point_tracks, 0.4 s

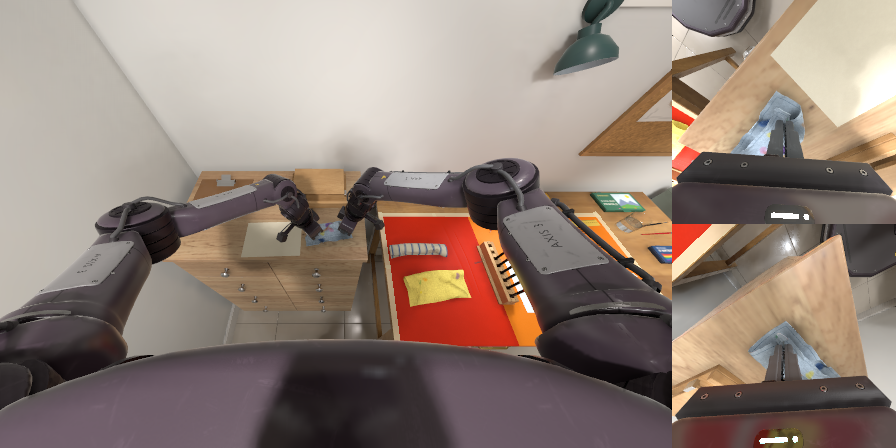R 30 21 828, -23 45 86, -41 76 -51, 2. L -81 34 820, 18 40 90, -68 -61 41, 2. Base. Head 0 56. Camera 1629, 0 -56 -83
0: (352.9, 212.9, 0.725)
1: (344.3, 226.5, 0.834)
2: (341.9, 231.1, 0.823)
10: (302.7, 218.7, 0.712)
11: (310.8, 230.5, 0.824)
12: (314.7, 234.3, 0.815)
base: (0.000, 0.000, 0.000)
head: (0.000, 0.977)

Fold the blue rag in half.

0: (352.9, 213.8, 0.729)
1: (344.1, 227.5, 0.837)
2: (342.0, 231.6, 0.827)
10: (302.6, 220.2, 0.714)
11: (310.9, 232.0, 0.826)
12: (314.4, 235.4, 0.818)
head: (-0.003, 0.977)
